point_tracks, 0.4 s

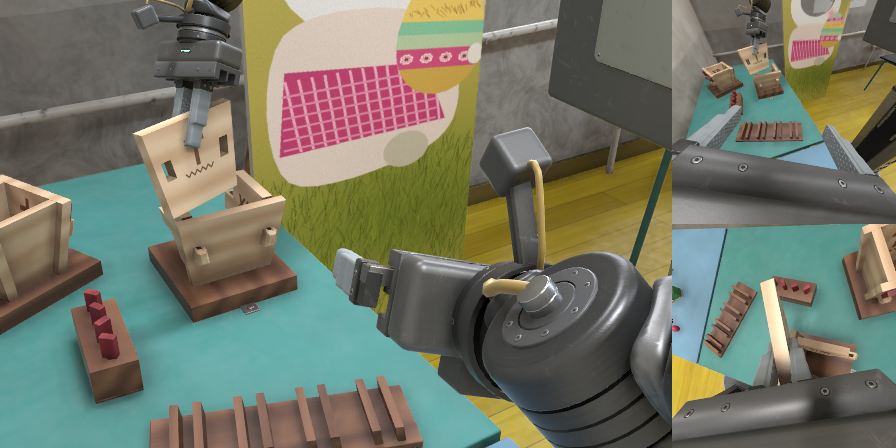R -194 -112 964, -15 99 -1, -82 -12 57, 15. L 65 38 506, -21 -10 97, 96 16 22, 110. Base. Camera 617, 0 -88 -48
0: (200.0, 44.8, 0.965)
1: (195.0, 137.0, 0.954)
2: (176.2, 135.4, 0.974)
10: (506.6, 319.2, 0.389)
11: (516.8, 291.9, 0.520)
12: (338.1, 264.5, 0.491)
base: (0.000, 0.000, 0.000)

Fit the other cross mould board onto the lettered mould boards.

0: (201.3, 24.4, 1.049)
1: (181.5, 107.5, 1.048)
2: (174.9, 106.0, 1.063)
10: (506.8, 318.9, 0.389)
11: (516.9, 291.8, 0.520)
12: (338.1, 264.4, 0.491)
